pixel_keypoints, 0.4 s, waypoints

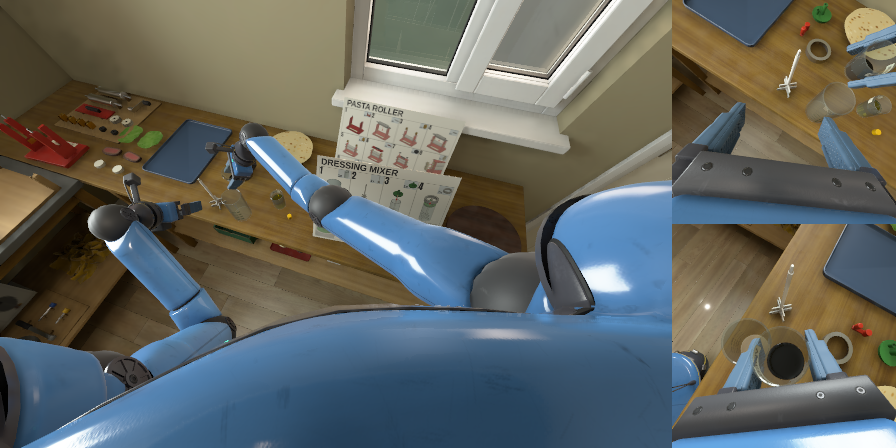R -359 -156 788, -61 36 70, -30 -93 22, 53. L -466 -50 688, -6 -21 98, 100 -9 4, 94. Base. Camera 782, 0 -46 -89

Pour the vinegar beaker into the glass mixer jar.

R401399495396441506387418488 L316484500 B500500500
